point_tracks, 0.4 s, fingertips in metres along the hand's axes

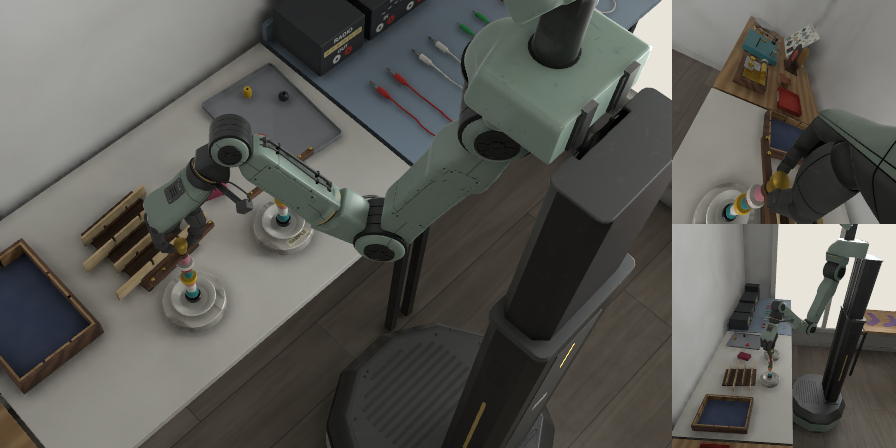R -287 34 1692, -2 52 85, -93 31 -21, 10, tips 19 36 149, 21 76 151, 8 53 85, -13 50 75. Base. Camera 1726, 2 -52 -85
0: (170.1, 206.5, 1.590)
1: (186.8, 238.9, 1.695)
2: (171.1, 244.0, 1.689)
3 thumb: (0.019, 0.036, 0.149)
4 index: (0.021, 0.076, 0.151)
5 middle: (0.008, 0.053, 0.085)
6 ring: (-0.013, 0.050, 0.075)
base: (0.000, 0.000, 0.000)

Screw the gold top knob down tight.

0: (170.3, 206.8, 1.589)
1: (188.1, 238.7, 1.695)
2: (170.3, 244.5, 1.688)
3 thumb: (0.009, 0.034, 0.149)
4 index: (0.031, 0.078, 0.150)
